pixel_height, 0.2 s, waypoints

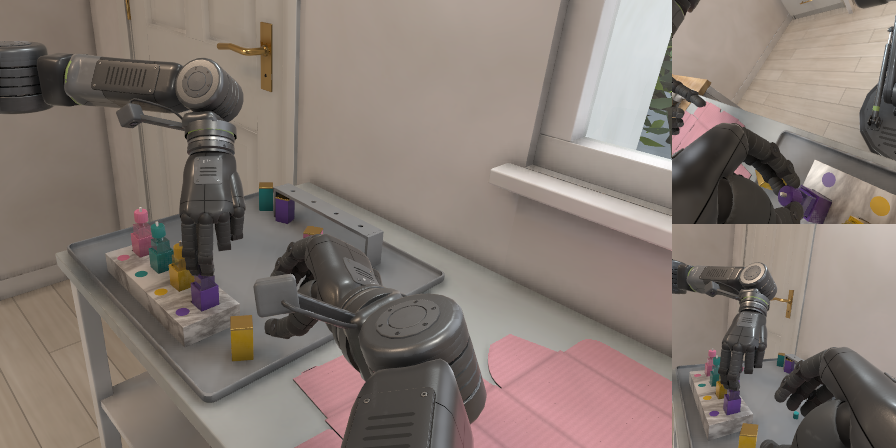R -39 314 460, -54 70 47, 10 -50 86, 36, tips 15 21 124, 21 72 125, 4 72 125, -12 73 122, -28 75 109. L -154 371 626, 1 100 1, -15 0 99, 11, tips 16 -33 124, 24 -58 125, 7 -60 125, -10 -43 57, -22 -41 51. Base. Camera 472, 2 44 90, 100 -5 0

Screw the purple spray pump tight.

R279299158500501500501t500500500i500500500m500499499r500500500l500500500 L202262100499517501489t500491498i499504499m500504499r500500499l500500500 B500500500
